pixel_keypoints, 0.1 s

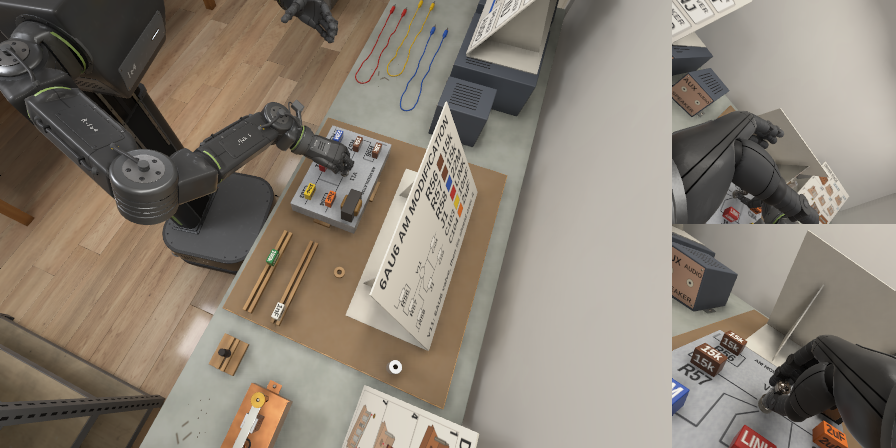R 17 -148 865, 35 31 88, 88 21 -43, 9, tips 13 25 104, 21 46 106, 5 49 105, -9 36 47, -18 35 43. L -56 -415 733, -6 85 -52, -98 -14 -11, 81, tips 13 10 103, 18 -89 104, 3 -89 105, -11 -90 102, -24 -88 86. Base. Camera 820, -2 -41 -91

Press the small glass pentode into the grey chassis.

R494373496504409498511411505t501509497i499496499m500495498r500499501l500500500 L478157500 B500500500
